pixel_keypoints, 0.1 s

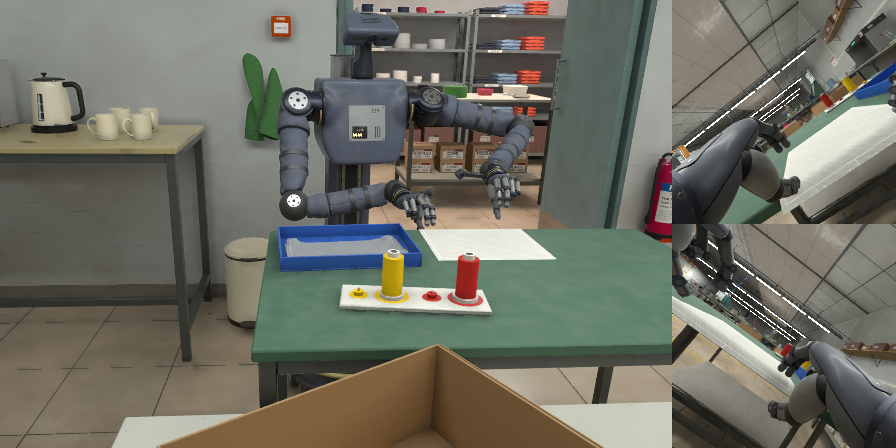R 247 9 1501, 17 85 -51, 16 -53 -83, 44, tips 15 17 124, 24 76 125, 7 76 125, -10 40 66, -22 39 60. L 446 -42 1488, -6 87 -48, 3 49 87, 44, tips 15 -17 124, 24 -76 126, 6 -77 125, -10 -40 66, -22 -39 59. Base. Camera 465, 1 -95 -31

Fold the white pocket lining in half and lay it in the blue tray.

R578450500584513502592493498t500500500r500500500l500500500 L665437515665501515671480512t500501500r500500500l500500499 B500500500
